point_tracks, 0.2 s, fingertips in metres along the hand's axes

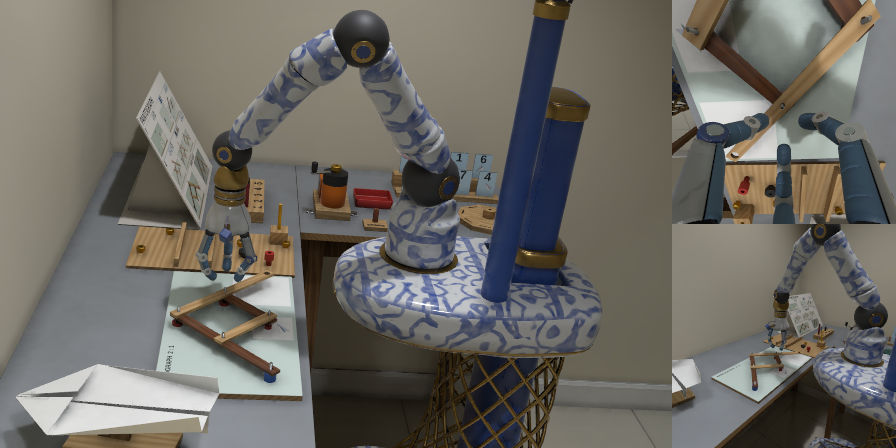R -218 92 1693, -10 92 39, -88 -26 39, 40, tips 0 -28 147, 24 14 147, -24 14 146. Base. Camera 862, 10 -91 -40
0: (227.9, 213.9, 1.646)
1: (237.5, 273.9, 1.681)
2: (212.4, 265.4, 1.704)
3 thumb: (0.000, -0.028, 0.147)
4 index: (0.024, 0.014, 0.147)
5 middle: (-0.024, 0.014, 0.146)
base: (0.000, 0.000, 0.000)

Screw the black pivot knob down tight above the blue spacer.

0: (231.8, 205.0, 1.678)
1: (243.8, 261.3, 1.725)
2: (214.5, 258.6, 1.724)
5 middle: (-0.023, 0.014, 0.146)
